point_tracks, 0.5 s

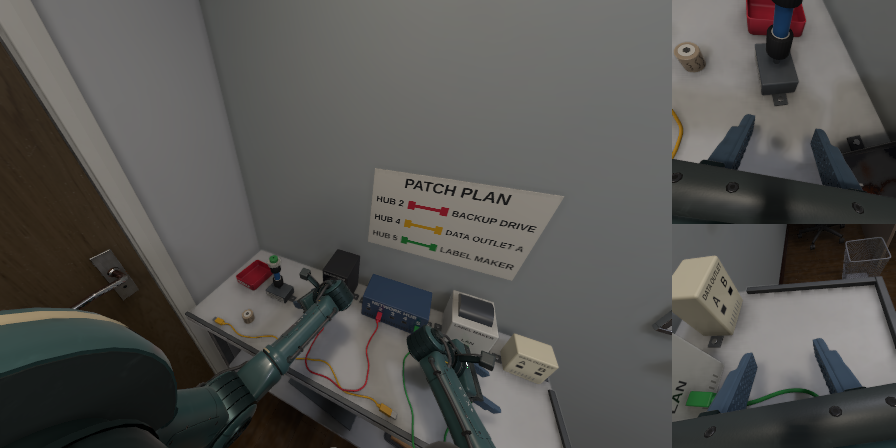R 353 386 522, 77 61 19, -22 53 -82, 62. L -98 241 733, -50 30 81, 72 -37 58, 63. Base. Camera 1436, 0 -83 -55
0: (451.8, 363.1, 0.500)
1: (480.9, 369.5, 0.556)
2: (493.0, 409.8, 0.489)
10: (321.5, 295.4, 0.635)
11: (314.7, 289.7, 0.757)
12: (294.5, 304.0, 0.709)
base: (0.000, 0.000, 0.000)

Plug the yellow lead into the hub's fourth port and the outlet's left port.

0: (451.7, 363.3, 0.499)
1: (480.7, 369.5, 0.556)
2: (492.9, 409.8, 0.488)
10: (321.3, 295.4, 0.634)
11: (314.6, 289.7, 0.756)
12: (294.4, 304.0, 0.708)
base: (-0.028, 0.045, 0.019)
